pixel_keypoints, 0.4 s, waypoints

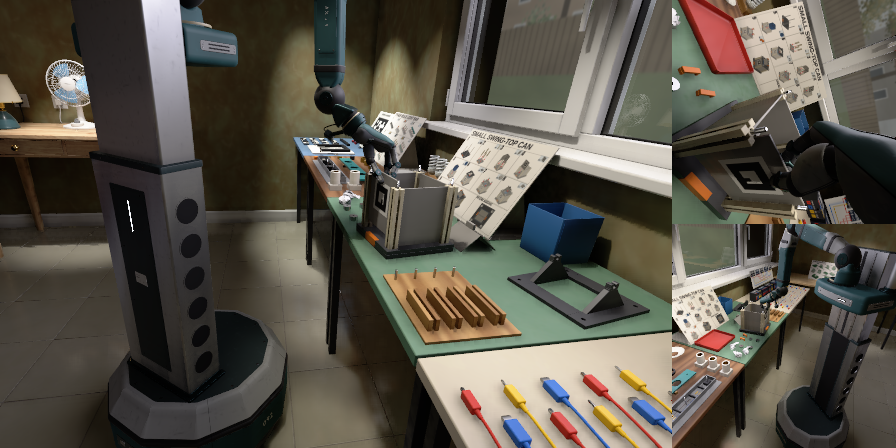R 120 -115 889, 15 99 -7, 96 -13 25, 0, tips 15 39 125, 24 52 126, 7 54 125. Base. Camera 1095, 5 -93 -36

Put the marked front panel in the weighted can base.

R538375509t501515495i497491496m499494497 B500500500
